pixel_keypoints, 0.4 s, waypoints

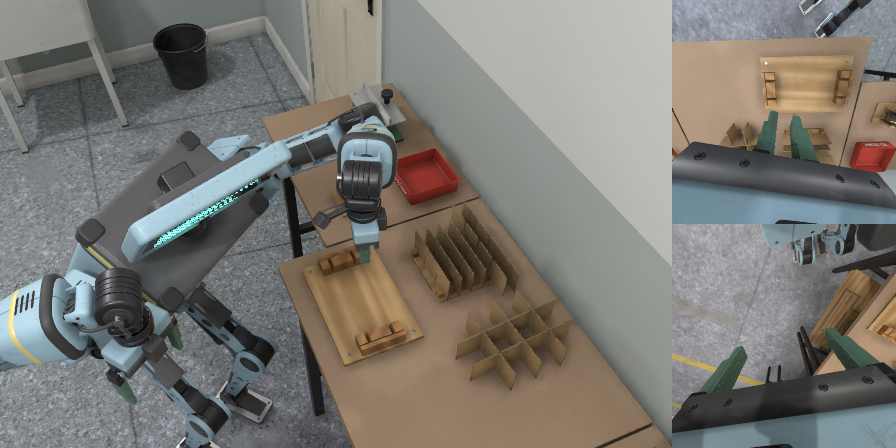R -315 251 1130, 5 67 74, 51 -65 56, 110. L 57 59 1345, 4 67 74, -12 -73 67, 18. Base. Camera 1323, -4 -67 -74

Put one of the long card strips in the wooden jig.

R299658500 L561465537554517533564533536 B500500500
